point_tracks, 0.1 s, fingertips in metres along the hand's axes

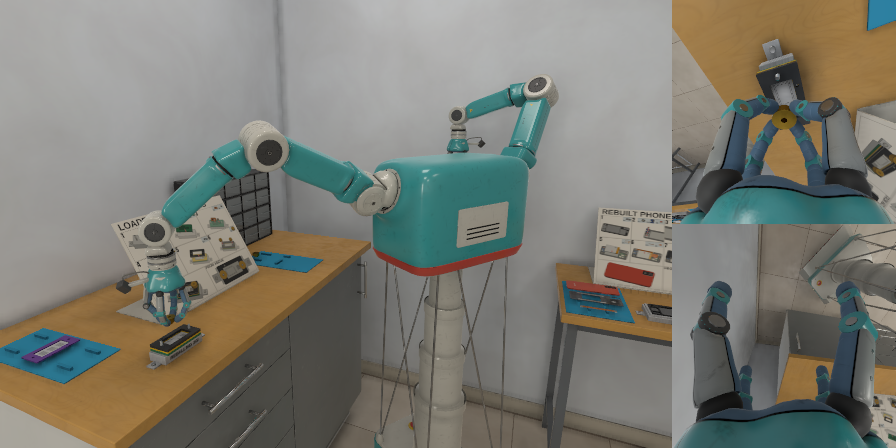R 478 -211 1638, 2 97 26, -87 14 -47, 126, tips 0 -73 123, 72 0 123, 0 72 123, -72 0 123. L -381 216 946, 2 97 26, -100 3 -4, 20, tips 0 17 121, 17 0 122, 0 -16 122, -16 0 122. Base. Camera 536, -2 -97 -26
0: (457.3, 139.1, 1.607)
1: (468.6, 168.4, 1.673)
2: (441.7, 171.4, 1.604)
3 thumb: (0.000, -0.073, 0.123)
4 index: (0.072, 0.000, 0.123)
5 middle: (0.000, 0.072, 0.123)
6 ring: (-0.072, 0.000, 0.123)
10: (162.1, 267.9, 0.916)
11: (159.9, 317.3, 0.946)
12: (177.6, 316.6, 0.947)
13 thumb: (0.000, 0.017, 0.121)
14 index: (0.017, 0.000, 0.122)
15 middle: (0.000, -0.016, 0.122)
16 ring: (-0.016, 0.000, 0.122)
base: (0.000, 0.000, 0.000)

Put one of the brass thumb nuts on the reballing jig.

0: (457.2, 139.1, 1.607)
1: (468.6, 168.4, 1.673)
2: (441.7, 171.4, 1.604)
10: (157.6, 276.0, 0.904)
11: (158.3, 325.9, 0.934)
12: (169.8, 325.4, 0.935)
13 thumb: (0.000, 0.007, 0.116)
14 index: (0.001, 0.002, 0.113)
15 middle: (0.000, -0.002, 0.115)
16 ring: (-0.001, 0.002, 0.114)
